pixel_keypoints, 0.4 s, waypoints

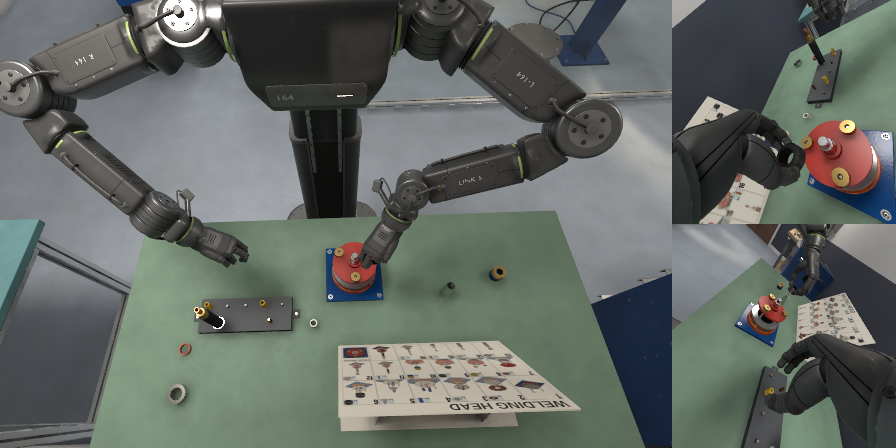R -246 71 795, 2 46 89, 97 20 -13, 37, tips 12 15 105, 20 64 105, 5 64 106, -9 34 55, -18 33 50. L 87 73 798, 3 46 89, 63 -70 34, 27, tips 11 -19 104, 19 -59 105, 5 -60 105, -9 -36 47, -18 -35 43. Base. Camera 936, -2 -46 -89

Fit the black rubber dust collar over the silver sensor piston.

R379510500383539501408548500t500500500m500499500r500500499l500500500 L519506534522532525512545534t502486497i499507498m501507498r500500500l500500500
